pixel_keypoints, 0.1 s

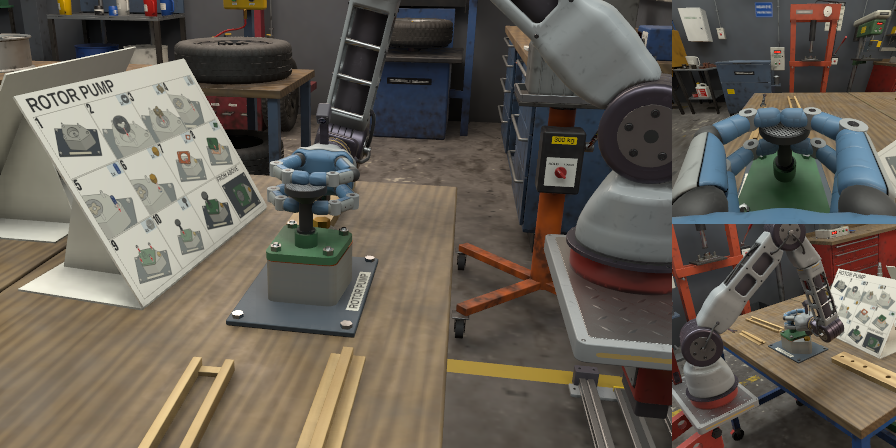R -39 -35 854, -19 37 -91, -98 -9 16, 0, tips 19 -10 128, 18 4 126, -18 14 130, -18 -14 130. Base. Camera 405, 1 -94 -34

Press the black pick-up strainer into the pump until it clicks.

R487415499488459496449454502t500485504i500521505m500511501r500489501 B500500500
